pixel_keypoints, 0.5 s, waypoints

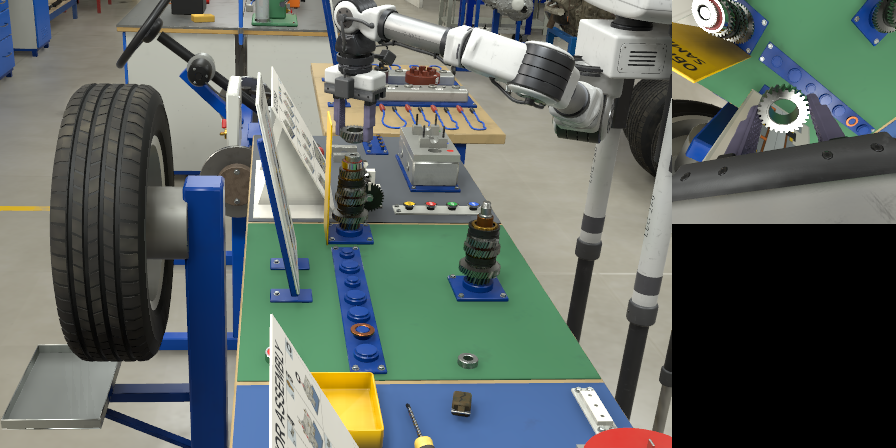R 35 -179 1641, -1 91 42, 81 25 -53, 54. Base. Camera 748, 4 -92 -38

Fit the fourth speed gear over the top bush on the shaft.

R604348478590432481608449471
